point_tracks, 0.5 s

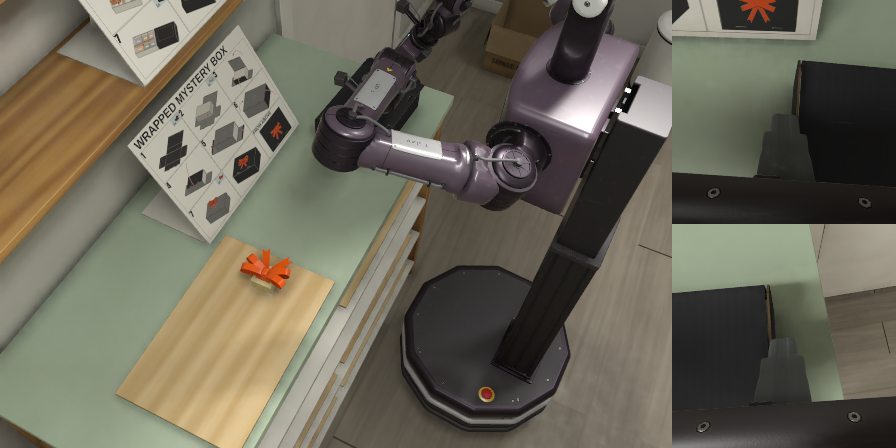R 144 -423 1730, -49 22 84, 52 -70 49, 0. L 3 -232 1599, -50 22 84, 52 -70 49, 0. Base. Camera 2192, 0 -57 -82
0: (418.4, 37.8, 1.629)
1: (388.9, 61.2, 1.725)
2: (392.6, 56.7, 1.735)
10: (362.9, 107.6, 1.498)
11: (338.3, 123.1, 1.604)
12: (334.0, 128.4, 1.594)
base: (0.000, 0.000, 0.000)

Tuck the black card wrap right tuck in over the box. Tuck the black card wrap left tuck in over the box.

0: (415.8, 43.0, 1.626)
1: (386.3, 66.1, 1.722)
2: (390.0, 61.5, 1.732)
10: (365.8, 105.5, 1.508)
11: (341.3, 121.0, 1.614)
12: (337.0, 126.3, 1.605)
